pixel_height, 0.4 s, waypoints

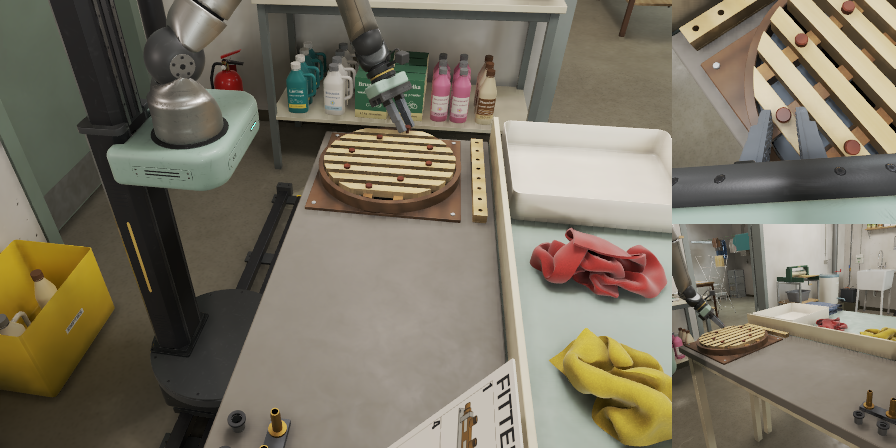R 155 641 1191, 42 79 -45, -69 -5 -72, 22. Base. Camera 703, -1 62 78, 100 2 0

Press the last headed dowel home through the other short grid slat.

R406123068536501534500
